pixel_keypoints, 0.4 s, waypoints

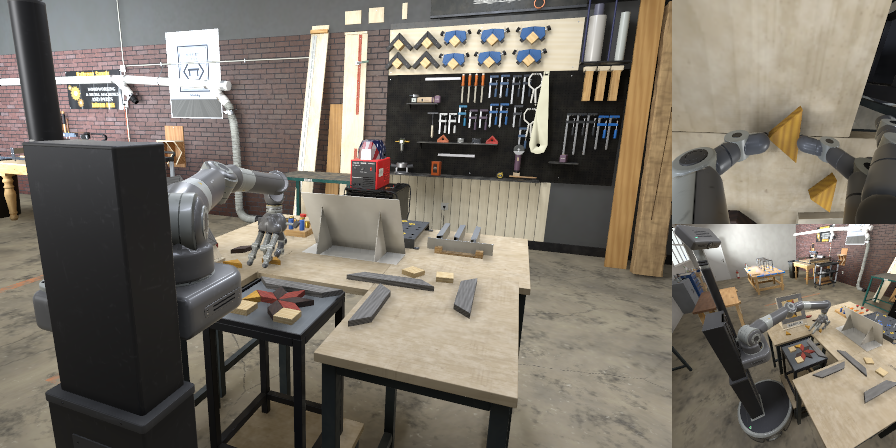R -236 129 1658, -4 98 17, -35 15 -93, 32, tips 0 -30 158, 30 118 162, 0 26 160, -30 119 162. Base. Camera 543, 1 -97 -24

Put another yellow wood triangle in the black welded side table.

R437492495439537491435539500t500502499i500493505m500497499r500491505
